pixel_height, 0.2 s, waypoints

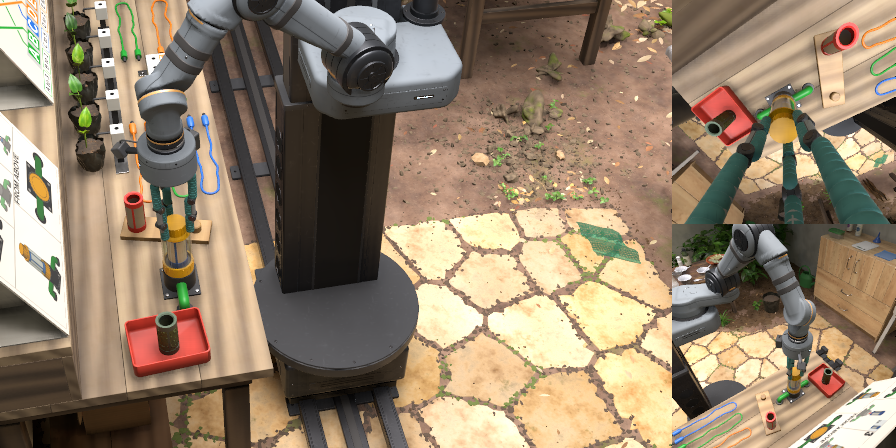R -238 1332 1312, 1 100 0, -45 0 89, 40. Base. Camera 1494, 3 71 71, 100 -5 0

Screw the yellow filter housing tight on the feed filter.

R174223162500502500516 B500500500
